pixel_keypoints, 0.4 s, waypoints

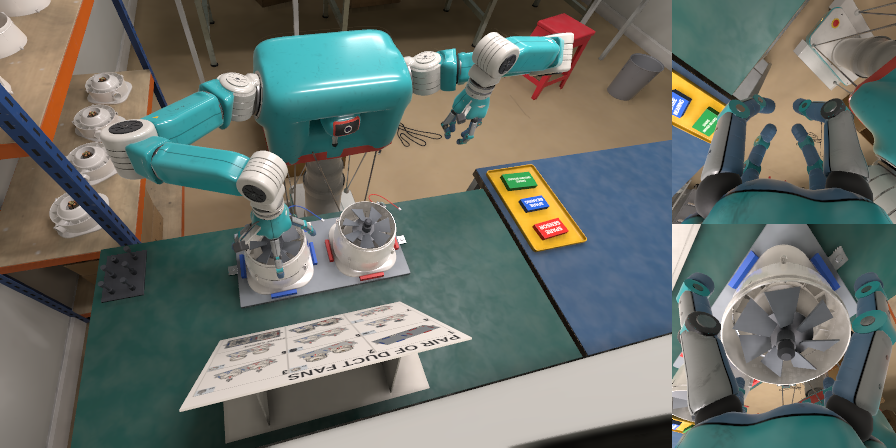R -136 37 734, -6 53 84, -24 -83 51, 126, tips 0 -85 116, 85 0 116, 0 85 115, -85 0 115. L 318 -237 870, -7 54 84, -97 14 -18, 31, tips 0 22 123, 22 0 123, 0 -22 123, -22 0 123. Base. Camera 764, 6 -54 -84

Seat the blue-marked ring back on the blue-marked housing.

R434483518t500500500i500500500m500500500r500500500 L638306500609366499628363501t500500500i500500500m500500500r500500500 B500500500
